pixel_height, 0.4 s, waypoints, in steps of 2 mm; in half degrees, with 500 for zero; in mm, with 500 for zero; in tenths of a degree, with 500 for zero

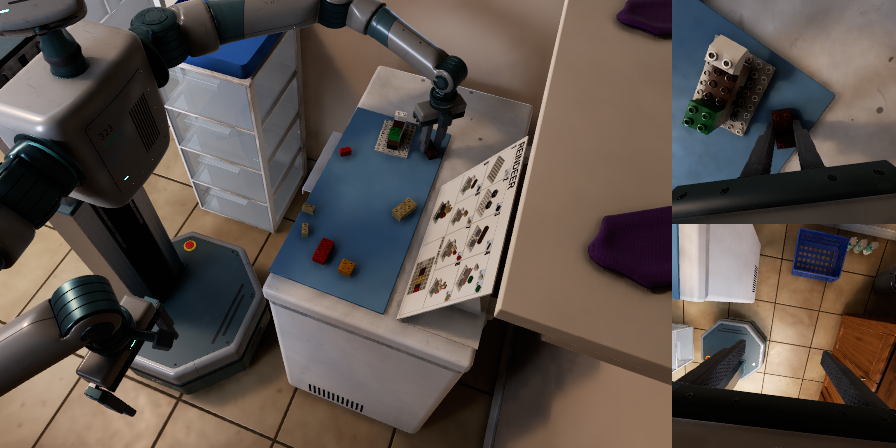R -308 844 252, 0 100 0, -34 0 -94, 128. L 285 1048 956, 0 100 0, 94 0 33, 30. Base. Camera 1927, 1 84 55, 100 -1 0

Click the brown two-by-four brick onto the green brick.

R148369541500500500500 L426136458500514500470 B500500500
